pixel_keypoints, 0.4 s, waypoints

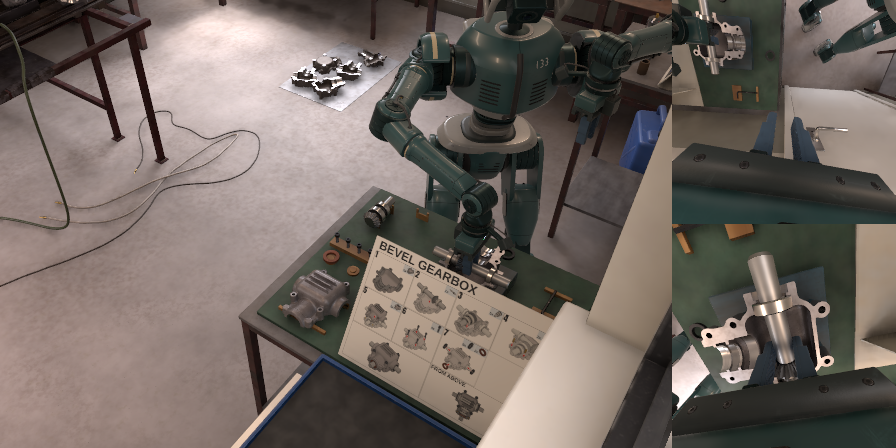R 321 99 1604, 4 73 68, -59 57 -58, 24. L 555 -198 1495, 1 72 69, 71 -49 51, 22. Base. Camera 2157, -1 -72 -69

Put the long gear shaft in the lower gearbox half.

R638507502635558498630565506 L761296500751359500742371500 B500500500
